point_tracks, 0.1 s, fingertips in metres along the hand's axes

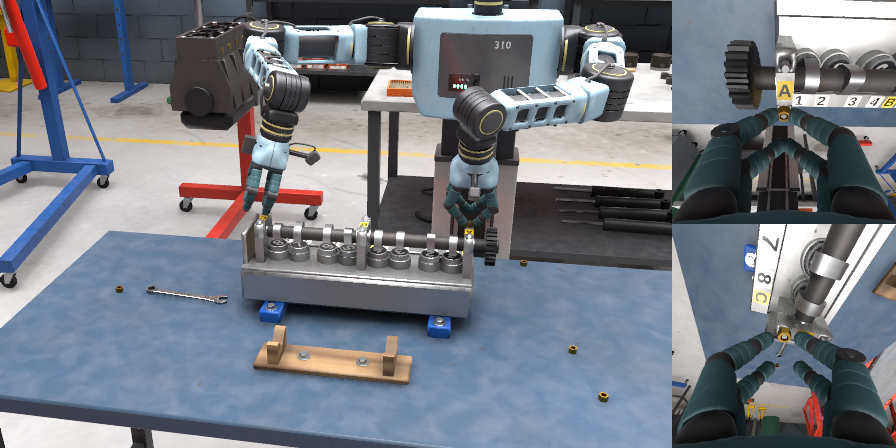R -150 -42 1370, -28 89 37, 11 41 -91, 20, tips 19 -18 131, 19 18 131, -19 18 131, -19 -18 131. L 247 -18 1324, 6 75 66, -99 -6 15, 6, tips 19 11 130, 19 -11 131, -19 -4 128, -19 6 128. Base. Camera 1516, -1 -91 -41
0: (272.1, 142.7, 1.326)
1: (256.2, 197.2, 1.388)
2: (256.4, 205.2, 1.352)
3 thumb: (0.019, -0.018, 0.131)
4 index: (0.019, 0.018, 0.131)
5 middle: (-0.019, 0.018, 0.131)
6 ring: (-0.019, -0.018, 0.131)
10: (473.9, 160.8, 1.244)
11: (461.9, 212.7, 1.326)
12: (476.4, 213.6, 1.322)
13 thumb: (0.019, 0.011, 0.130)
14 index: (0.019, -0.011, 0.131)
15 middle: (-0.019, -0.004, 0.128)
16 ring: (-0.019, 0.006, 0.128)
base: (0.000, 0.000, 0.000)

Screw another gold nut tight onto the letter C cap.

0: (269.6, 140.8, 1.336)
1: (251.5, 200.3, 1.374)
2: (264.9, 206.0, 1.348)
3 thumb: (0.018, -0.018, 0.131)
10: (473.9, 160.7, 1.244)
11: (463.5, 212.8, 1.325)
12: (474.6, 213.5, 1.322)
13 thumb: (0.019, -0.012, 0.118)
14 index: (0.019, 0.024, 0.108)
15 middle: (-0.019, 0.022, 0.109)
16 ring: (-0.019, -0.021, 0.110)
